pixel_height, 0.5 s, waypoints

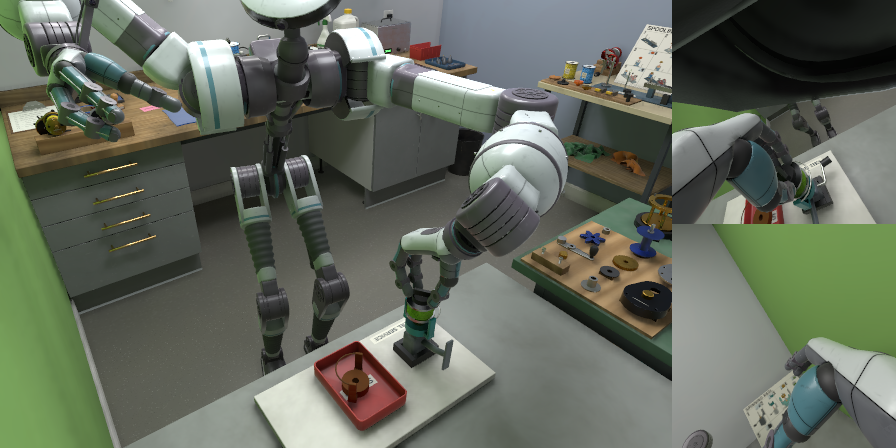R -264 218 622, 89 38 -26, -20 -19 -96, 119, tips 21 -14 152, 30 130 154, 6 130 155. L 155 563 646, -2 100 -1, 64 1 -77, 26, tips 21 -35 153, 34 -81 155, 9 -82 155. Base. Camera 735, 0 54 84, 100 0 0

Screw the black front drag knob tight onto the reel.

R142109518500500500500t500500500i500500500m500500500 L423290173501488498507t500505500i500495500m500495500 B500500500
